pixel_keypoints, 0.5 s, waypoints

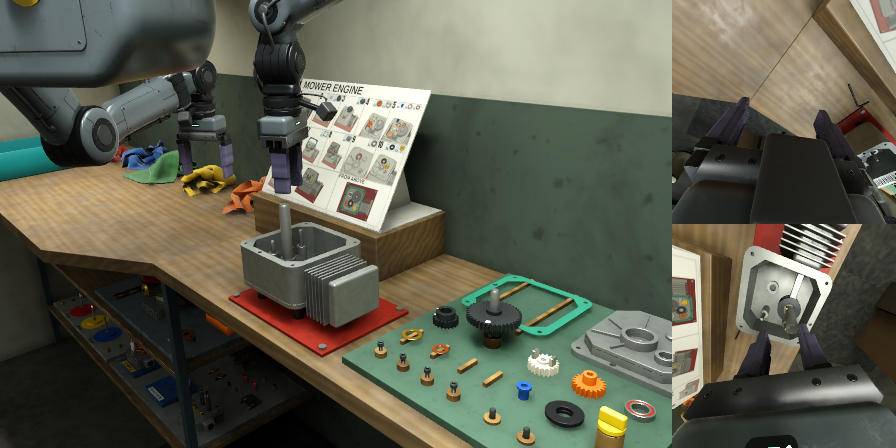R -85 -73 1043, 4 94 34, -34 34 -88, 40. L -291 -121 1325, 4 94 34, 94 8 -34, 94. Base. Camera 521, -4 -94 -34

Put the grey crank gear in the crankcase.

R518384461513478465528495458 L365340500 B500500500
